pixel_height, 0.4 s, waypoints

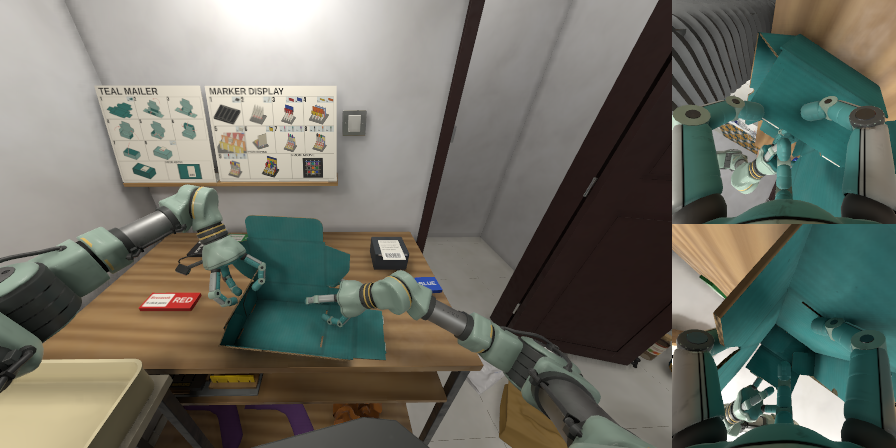R -44 510 433, -78 53 33, -27 19 -94, 69, tips 0 -42 145, 37 22 146, -37 22 146. L -223 423 379, 35 89 -30, -68 46 57, 46, tips 0 29 135, 28 -16 132, -28 -16 133. Base. Head -12 30. Camera 559, 0 51 86, 100 0 0

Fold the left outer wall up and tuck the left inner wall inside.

R320305034500500501518t500504499i528507497m499500500 L199290154502483490524t500519512i511493513m490494512 B500500500
